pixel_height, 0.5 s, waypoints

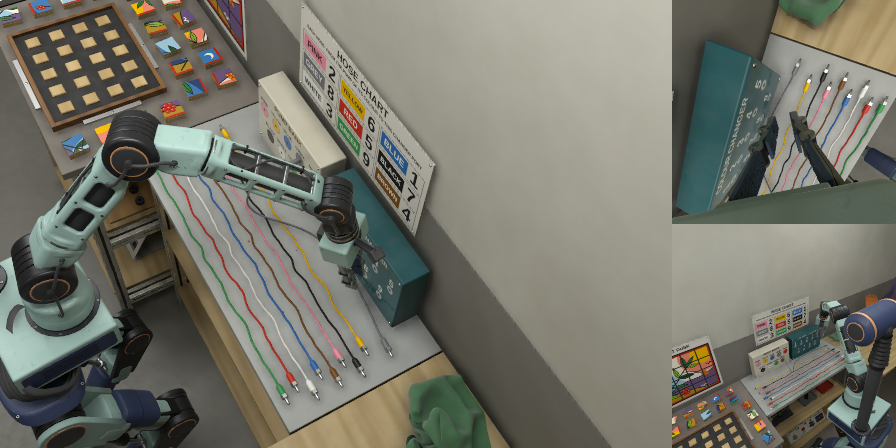R 121 1359 790, 21 98 4, -40 12 -91, 24. Base. Camera 1543, 5 83 56, 100 -6 0

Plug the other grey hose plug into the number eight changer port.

R384327156505542512500
